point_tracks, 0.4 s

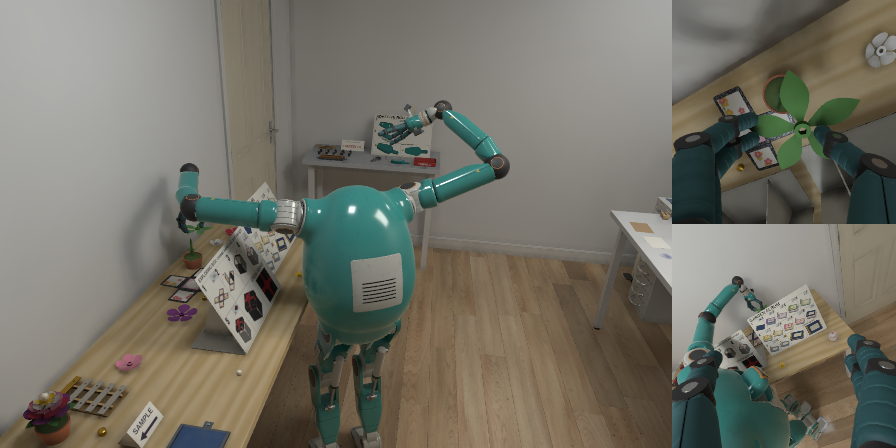R 202 -343 1985, -86 38 34, 37 2 93, 126, tips 0 -75 146, 12 74 147, -12 74 147. L -589 12 2073, -5 93 37, 65 -25 72, 58, tips 0 40 145, 12 -35 147, -12 -34 147. Base. Camera 1068, 1 -91 -42
0: (414.0, 122.4, 1.944)
1: (380.8, 132.6, 1.917)
2: (391.1, 139.1, 2.053)
3: (0.000, -0.075, 0.146)
4: (0.012, 0.074, 0.147)
5: (-0.012, 0.074, 0.147)
10: (190.2, 198.4, 2.029)
11: (199.9, 223.6, 2.101)
12: (183.9, 228.5, 2.045)
13: (0.000, 0.040, 0.145)
14: (0.012, -0.035, 0.147)
15: (-0.012, -0.034, 0.147)
base: (0.000, 0.000, 0.000)

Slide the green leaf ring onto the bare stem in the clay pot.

0: (413.9, 122.4, 1.944)
1: (380.7, 132.6, 1.917)
2: (391.1, 139.2, 2.053)
10: (181.9, 204.5, 2.021)
11: (191.3, 230.1, 2.086)
12: (177.5, 233.9, 2.046)
13: (0.000, 0.033, 0.144)
14: (0.012, -0.029, 0.145)
15: (-0.012, -0.029, 0.145)
